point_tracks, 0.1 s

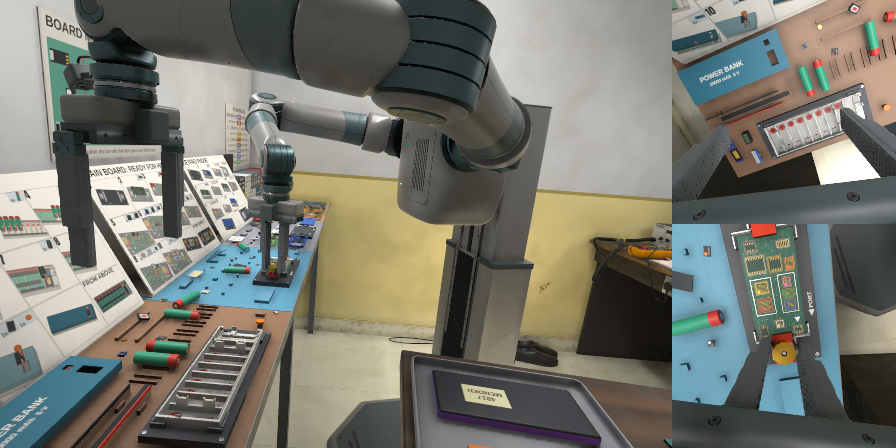R -154 103 913, -7 97 21, 94 14 -32, 32. L -253 20 464, -7 97 22, 27 -19 94, 128. Base. Camera 352, 7 -97 -21
0: (274.4, 217.2, 0.888)
1: (263.3, 263.0, 0.921)
2: (281.9, 266.7, 0.905)
10: (128.2, 141.2, 0.439)
11: (173.8, 227.2, 0.534)
12: (78.7, 255.0, 0.395)
base: (0.000, 0.000, 0.000)

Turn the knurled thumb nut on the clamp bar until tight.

0: (274.6, 217.2, 0.888)
1: (262.8, 263.5, 0.917)
2: (282.8, 266.2, 0.909)
10: (128.2, 141.2, 0.439)
11: (173.8, 227.1, 0.534)
12: (78.7, 254.9, 0.395)
